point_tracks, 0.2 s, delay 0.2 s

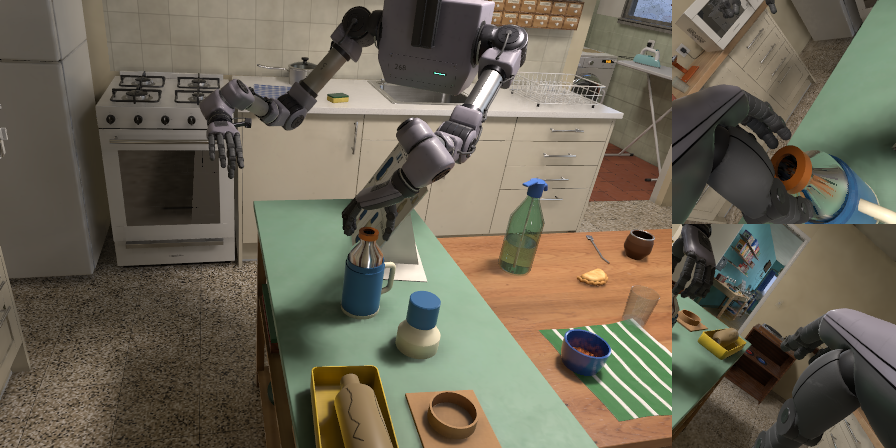R -254 -136 1300, 11 99 -10, 31 -13 -94, 96, tips 15 -13 123, 26 104 125, 5 106 125, -16 106 122, -40 103 103. L 75 15 1174, -12 88 46, 95 24 -22, 63, tips 15 -8 125, 24 -85 126, 5 -85 126, -14 -85 122, -36 -86 109. Base. Camera 1582, 8 -88 -46
0: (228.1, 121.4, 1.312)
1: (229.9, 173.3, 1.355)
2: (235.6, 162.7, 1.245)
3: (0.015, -0.013, 0.123)
4: (0.026, 0.104, 0.125)
5: (0.005, 0.106, 0.125)
6: (-0.016, 0.106, 0.122)
7: (-0.040, 0.103, 0.103)
10: (376.7, 180.5, 1.119)
11: (386.0, 234.1, 1.165)
12: (350.8, 225.1, 1.183)
13: (0.015, -0.008, 0.125)
14: (0.024, -0.085, 0.126)
15: (0.005, -0.085, 0.126)
16: (-0.014, -0.085, 0.122)
17: (-0.036, -0.086, 0.109)
base: (0.000, 0.000, 0.000)

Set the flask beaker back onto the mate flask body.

4: (0.026, 0.106, 0.125)
6: (-0.016, 0.106, 0.121)
7: (-0.039, 0.102, 0.103)
10: (378.7, 168.1, 1.105)
11: (390.0, 223.2, 1.151)
12: (350.6, 213.5, 1.170)
13: (0.015, -0.003, 0.125)
14: (0.025, -0.091, 0.126)
15: (0.005, -0.091, 0.126)
16: (-0.015, -0.091, 0.122)
17: (-0.037, -0.091, 0.108)
